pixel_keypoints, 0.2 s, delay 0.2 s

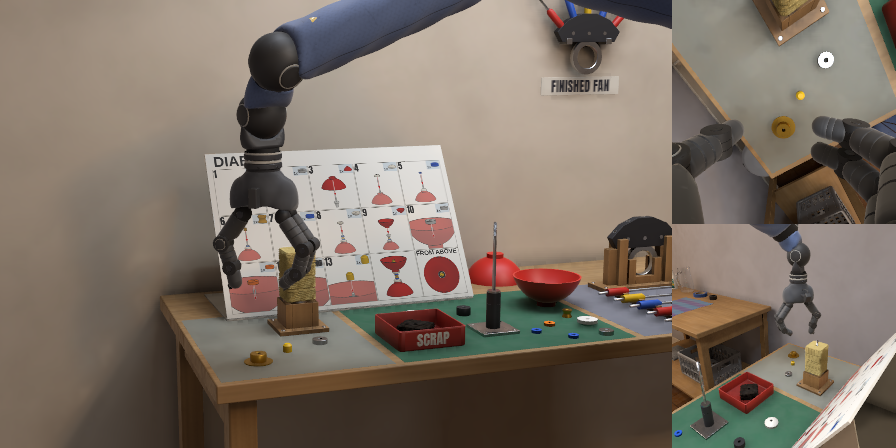R -113 88 1584, 1 98 18, 96 5 -29, 68, tips 0 -54 177, 15 36 165, -15 39 169. Camera 487, -1 -98 -17

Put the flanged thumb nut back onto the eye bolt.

R421528483404638477441639490t500519483i500491495m500487491
